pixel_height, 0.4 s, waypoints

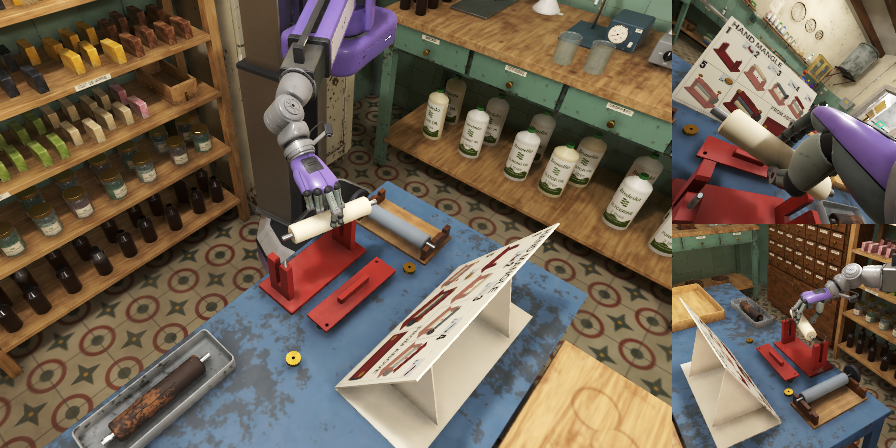R 1 672 668, 18 93 -31, 46 -36 -81, 34, tips 15 22 122, 24 70 123, 7 71 123, -8 28 64, -17 31 57. Base. Camera 852, 1 72 69, 100 -2 0

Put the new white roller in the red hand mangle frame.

R311220165502465501485t504534486i498482496m498483494r500500499l500500501 B500500500
